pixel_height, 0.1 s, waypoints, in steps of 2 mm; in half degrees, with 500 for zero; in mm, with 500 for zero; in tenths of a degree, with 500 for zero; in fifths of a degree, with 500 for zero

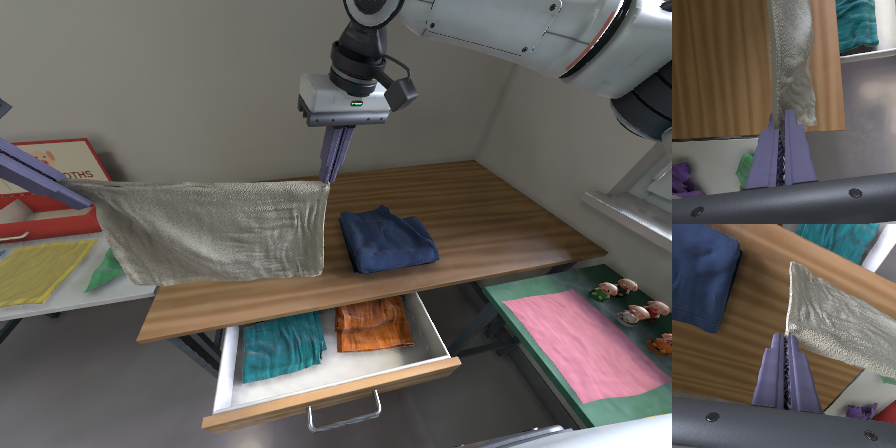R -16 218 385, -23 95 21, -89 -11 -45, 2. L -428 218 305, 19 94 28, 22 24 -94, 3. Base. Head -12 42. Camera 1369, 0 67 74, 100 0 0

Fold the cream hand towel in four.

R327173576500500500498 L077197576500500500497 B500500500 E501500
